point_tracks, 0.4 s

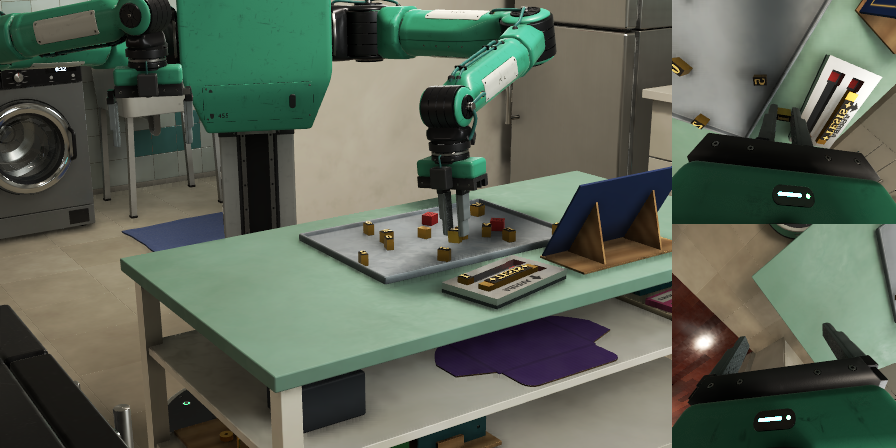R -311 -147 1726, 2 96 29, 99 -5 11, 110. L 205 7 1733, 10 97 23, 79 7 -61, 20. Base. Camera 1450, -2 -96 -29
0: (146.8, 65.9, 1.691)
1: (113.3, 138.3, 1.719)
2: (190.6, 134.8, 1.733)
10: (449.7, 158.2, 1.705)
11: (465.0, 228.0, 1.721)
12: (444.9, 226.4, 1.745)
base: (0.000, 0.000, 0.000)

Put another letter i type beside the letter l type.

0: (146.8, 66.1, 1.691)
1: (113.3, 138.5, 1.719)
2: (190.6, 135.0, 1.733)
10: (465.2, 177.3, 1.635)
11: (476.7, 249.9, 1.651)
12: (466.9, 249.0, 1.665)
